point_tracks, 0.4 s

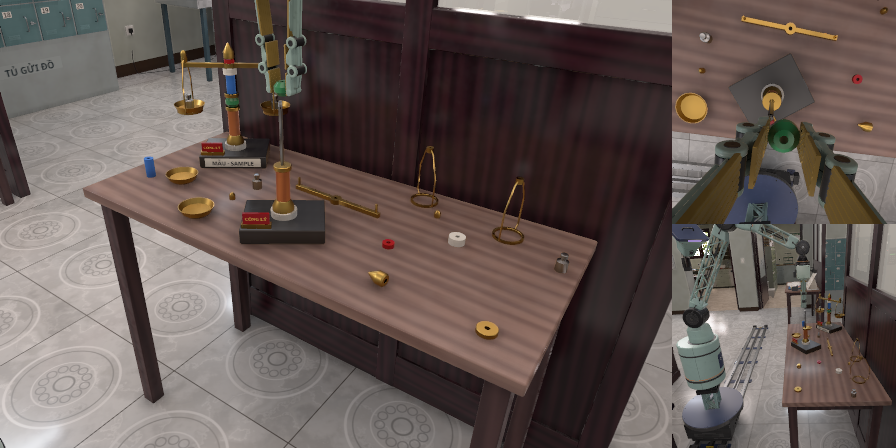R -100 -272 1003, 2 88 47, 83 25 -50, 34. Base. Camera 1365, 2 -86 -50
0: (277.6, 10.6, 0.946)
1: (271.0, 77.1, 1.017)
2: (293.4, 80.5, 0.990)
base: (0.000, 0.000, 0.000)

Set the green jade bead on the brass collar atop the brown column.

0: (274.1, 16.4, 0.968)
1: (268.1, 81.1, 1.038)
2: (288.8, 84.4, 1.013)
